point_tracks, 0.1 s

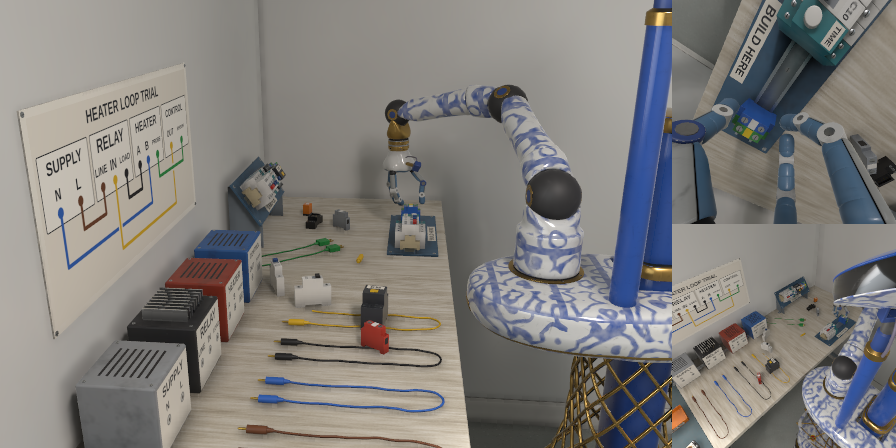R 184 -70 1933, 4 95 30, -100 3 4, 43, tips 0 -64 147, 14 -4 145, -6 8 144. Base. Camera 647, -1 -95 -32
0: (397.9, 158.3, 1.898)
1: (409.3, 198.7, 1.932)
2: (387.5, 199.3, 1.935)
3: (0.000, -0.064, 0.147)
4: (0.014, -0.004, 0.145)
5: (-0.006, 0.008, 0.144)
base: (0.000, 0.000, 0.000)

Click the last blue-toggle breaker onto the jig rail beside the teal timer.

0: (388.1, 155.9, 1.850)
1: (398.9, 196.7, 1.890)
2: (379.1, 198.4, 1.882)
3: (0.000, -0.062, 0.147)
4: (0.008, 0.003, 0.147)
5: (-0.006, 0.006, 0.146)
